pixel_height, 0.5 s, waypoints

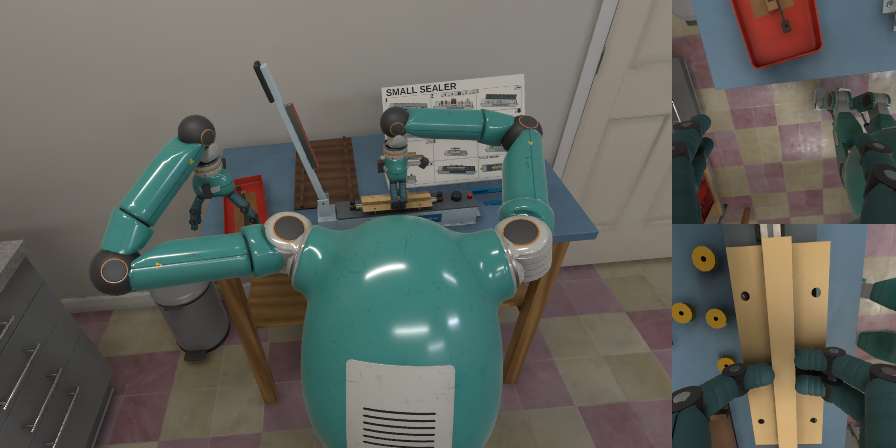R 105 749 930, 2 100 -3, 4 -3 -100, 14, tips 0 -16 129, 12 15 130, -12 15 130. L -308 652 771, 0 100 0, 99 0 -11, 126, tips 0 75 145, 12 -74 147, -12 -74 147. Base. Camera 826, -5 66 75, 100 8 0

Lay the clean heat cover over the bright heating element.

R394199077502499499486t500502500i500498499m500497499 L224221173 B500500500
